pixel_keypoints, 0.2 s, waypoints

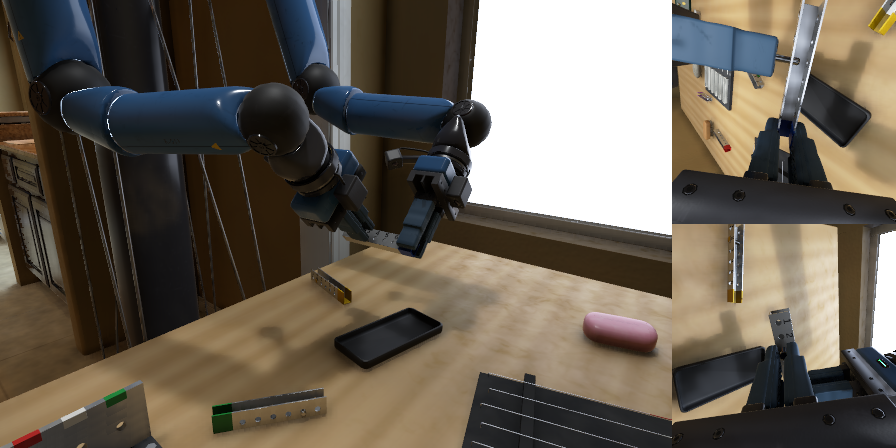R 35 6 609, 45 52 72, 44 -83 33, 9. L 107 28 592, -45 83 -32, 45 52 72, 15. Base. Camera 332, 0 -96 -29

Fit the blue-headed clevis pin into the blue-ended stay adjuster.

R486433508522516509527498504 L605428500576533491572523510
